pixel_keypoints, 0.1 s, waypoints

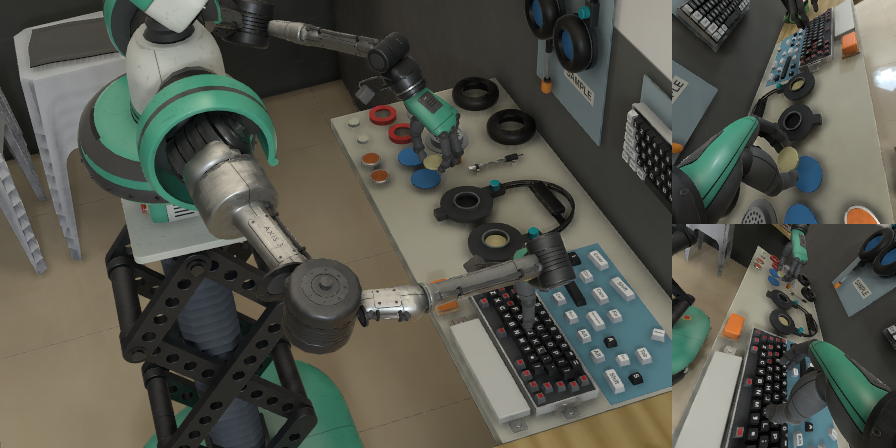R 297 124 1580, 8 74 67, 5 -68 74, 64, tips 15 7 125, 24 86 126, 7 86 126, -10 40 66, -22 39 59. L 185 -121 1901, 8 74 66, -79 -36 50, 33, tips 16 -22 124, 24 -70 125, 6 -70 125, -11 -43 56, -22 -41 51. Base. Camera 1249, -9 -74 -66

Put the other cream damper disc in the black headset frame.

R691534500690646500685587500t500500500i500500500m500500500r500500500l501500499 L623357473615430473632441476t500492499i500504499m501504499r501500500l501500501 B500499500
